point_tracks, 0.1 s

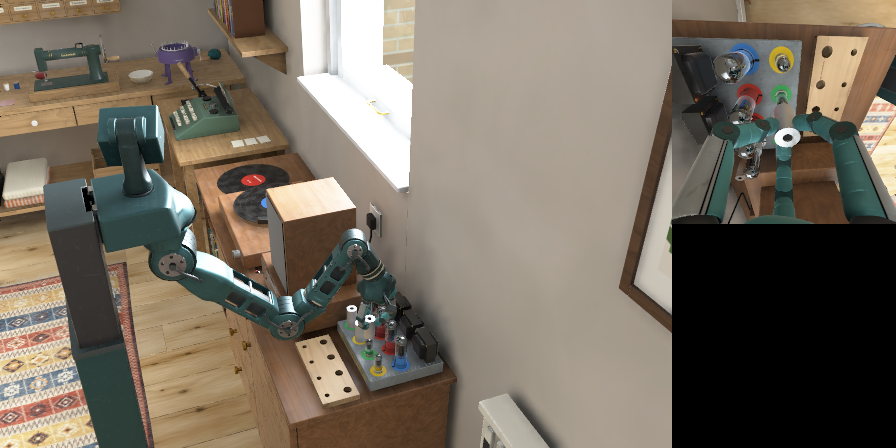R 92 253 1782, -9 82 57, -98 -17 9, 21, tips 0 -15 150, 18 10 151, -18 10 150. Base. Camera 1295, -2 -85 -52
0: (375.9, 284.5, 1.714)
1: (377.9, 321.1, 1.780)
2: (362.4, 318.2, 1.784)
3: (0.000, -0.015, 0.150)
4: (0.018, 0.010, 0.151)
5: (-0.018, 0.010, 0.150)
base: (0.000, 0.000, 0.000)

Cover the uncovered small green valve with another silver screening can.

0: (375.5, 286.0, 1.716)
1: (379.7, 323.0, 1.782)
2: (360.1, 319.3, 1.787)
3: (0.000, 0.016, 0.128)
4: (-0.028, -0.013, 0.107)
5: (0.026, -0.010, 0.110)
